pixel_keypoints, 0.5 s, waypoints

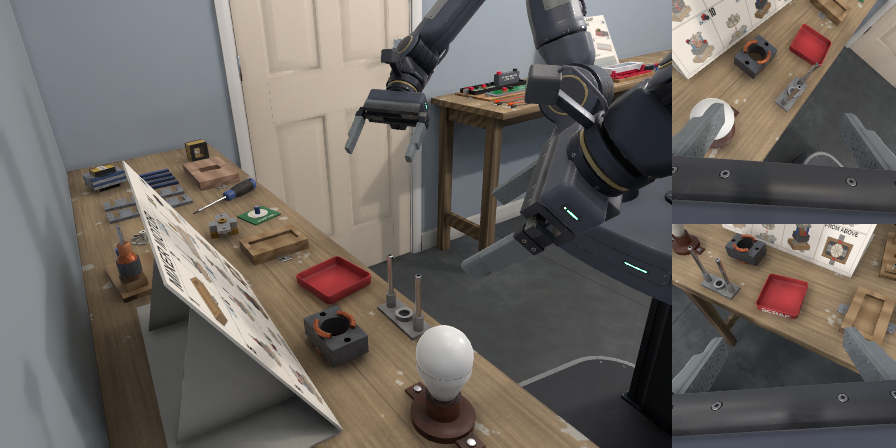R 80 -137 895, -36 88 -31, -87 -20 45, 110. L 163 3 506, -47 44 77, 45 -63 63, 110. Camera 449, -7 -90 -43

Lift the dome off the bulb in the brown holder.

R543334368552438393501428371 L734415489652483483639604447
